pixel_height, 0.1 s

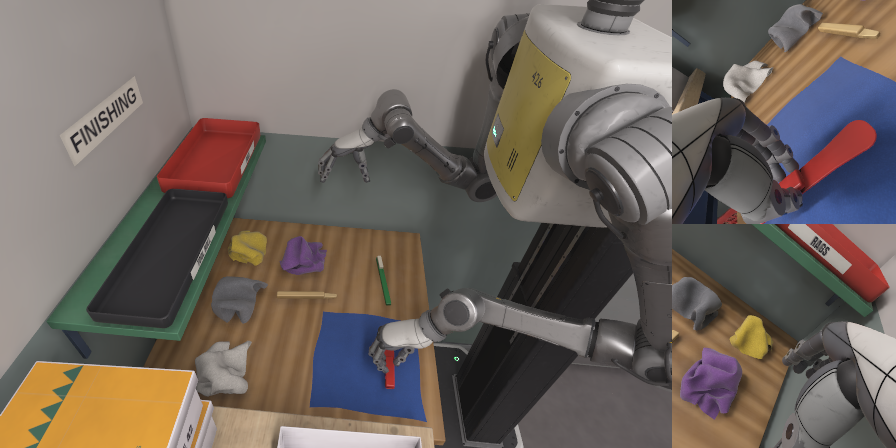R 51 617 889, 0 100 0, -100 0 8, 104, tips 9 -10 133, 25 112 135, 7 113 135, -11 113 131. L 159 828 461, -6 99 -14, 99 5 -10, 15, tips 16 -33 135, 25 -65 136, 7 -65 136, -11 -60 132. Base. Camera 885, 3 66 75, 100 -4 0

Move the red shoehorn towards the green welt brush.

R344177269 L387363036500500500485t501486496i499508498m500505498r500503499 B500500500
